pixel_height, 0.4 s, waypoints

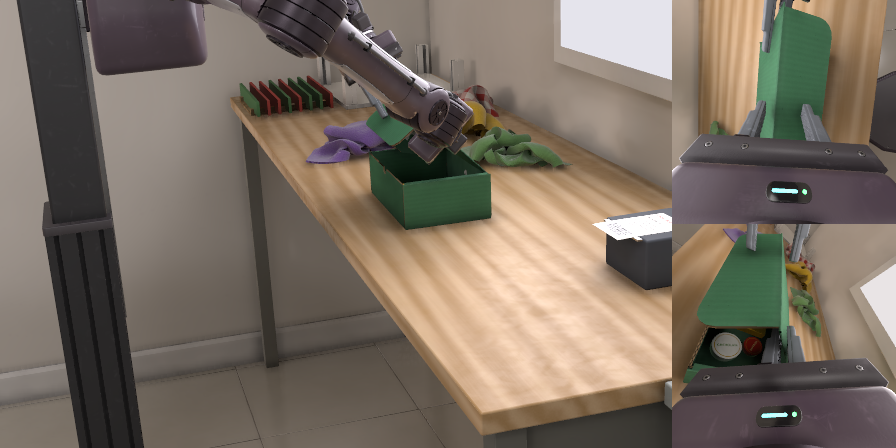R 151 438 1764, 9 35 93, 71 -68 19, 8. L 81 396 1859, 45 83 -32, -89 40 -20, 49. Base. Camera 585, -2 31 95, 100 7 0

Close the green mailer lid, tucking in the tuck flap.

R436139141504500487492 L396119159506500478494 B500500500
